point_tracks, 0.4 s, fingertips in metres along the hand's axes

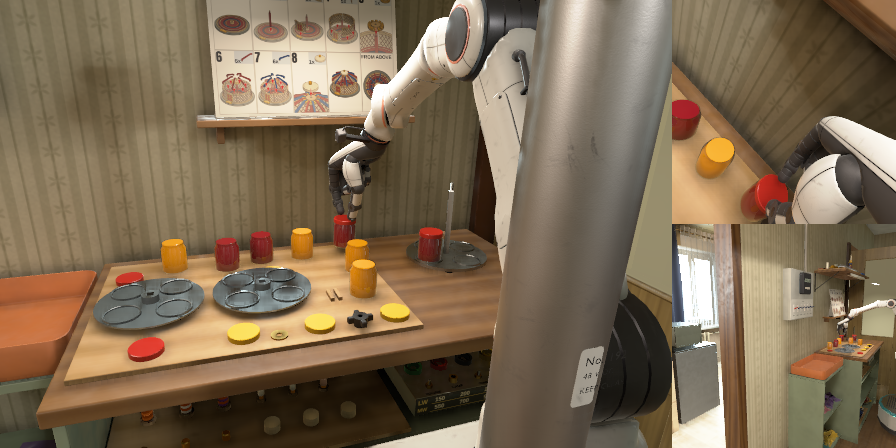R 25 -33 1114, -1 95 33, -51 -29 81, 15, tips 22 42 176, 22 92 177, 9 64 88, -15 61 79, -31 60 72. Base. Camera 443, 1 -95 -32
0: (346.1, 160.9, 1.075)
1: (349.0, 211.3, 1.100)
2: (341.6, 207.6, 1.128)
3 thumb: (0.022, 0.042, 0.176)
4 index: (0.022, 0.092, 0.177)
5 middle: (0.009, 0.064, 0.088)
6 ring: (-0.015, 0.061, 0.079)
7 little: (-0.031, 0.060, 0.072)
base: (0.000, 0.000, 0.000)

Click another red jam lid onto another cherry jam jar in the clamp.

0: (372.6, 154.7, 1.108)
1: (373.0, 202.9, 1.139)
2: (368.5, 201.0, 1.155)
3 thumb: (0.023, 0.054, 0.173)
4 index: (0.024, 0.080, 0.174)
5 middle: (0.009, 0.064, 0.089)
6 ring: (-0.015, 0.062, 0.078)
7 little: (-0.030, 0.059, 0.072)
